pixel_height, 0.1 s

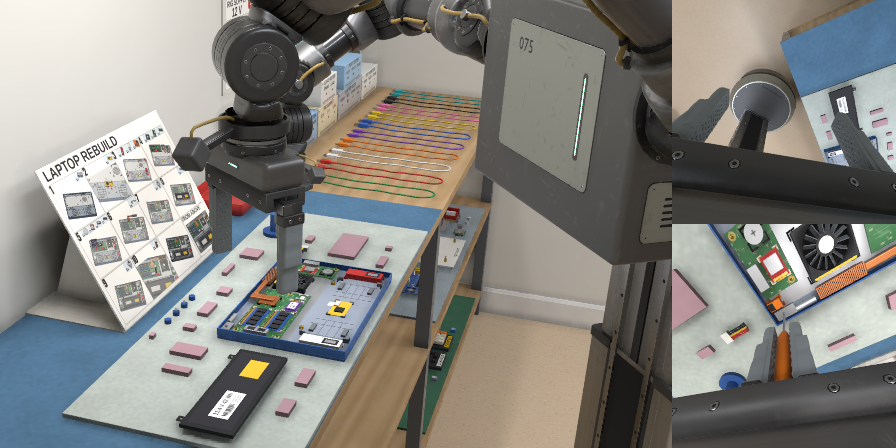R -68 676 1655, 0 100 -1, -56 0 -83, 14. L -68 395 882, 0 100 0, -62 1 79, 110. Base. Camera 766, 2 37 93, 100 -4 0

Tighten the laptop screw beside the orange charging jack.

R285228090500437500487 L253259371 B500500500
